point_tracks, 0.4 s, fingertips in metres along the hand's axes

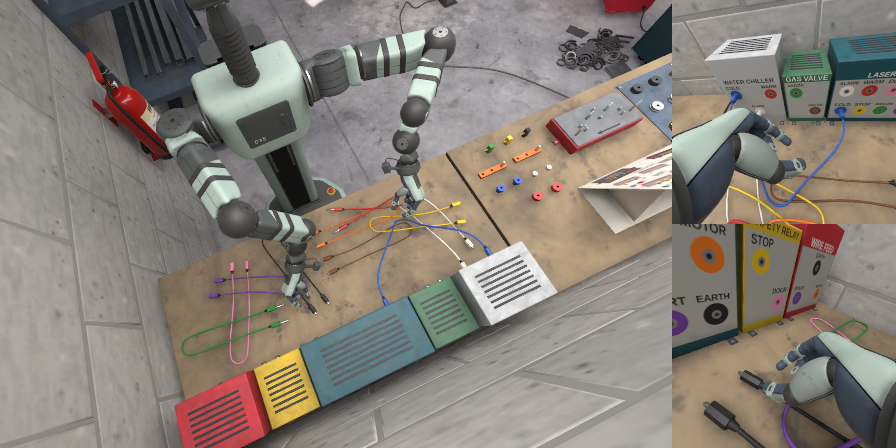R -107 251 1037, 45 69 57, -71 66 -24, 12, tips 13 22 105, 13 56 105, 5 37 62, -8 34 56. L 186 -39 916, -39 66 64, -80 -59 11, 12, tips 13 -22 104, 13 -57 105, 6 -36 62, -8 -34 55. Base. Camera 1092, -8 -35 -93
0: (282.5, 277.8, 0.969)
1: (306.0, 295.9, 1.041)
2: (298.9, 302.9, 1.033)
3 thumb: (0.013, 0.022, 0.105)
4 index: (0.013, 0.056, 0.105)
5 middle: (0.005, 0.037, 0.062)
6 ring: (-0.008, 0.034, 0.056)
10: (422.6, 178.6, 0.839)
11: (394.4, 206.4, 0.918)
12: (403.6, 212.9, 0.914)
13 thumb: (0.013, -0.022, 0.104)
14 index: (0.013, -0.057, 0.105)
15 middle: (0.006, -0.036, 0.062)
16 ring: (-0.008, -0.034, 0.055)
base: (0.000, 0.000, 0.000)

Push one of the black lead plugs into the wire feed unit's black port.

0: (282.6, 277.8, 0.970)
1: (306.0, 295.9, 1.042)
2: (298.9, 302.8, 1.035)
4 index: (0.013, 0.056, 0.106)
5 middle: (0.004, 0.037, 0.062)
6 ring: (-0.008, 0.033, 0.056)
10: (434.1, 163.3, 0.833)
11: (402.6, 185.6, 0.924)
12: (408.0, 194.6, 0.914)
13 thumb: (0.013, -0.021, 0.104)
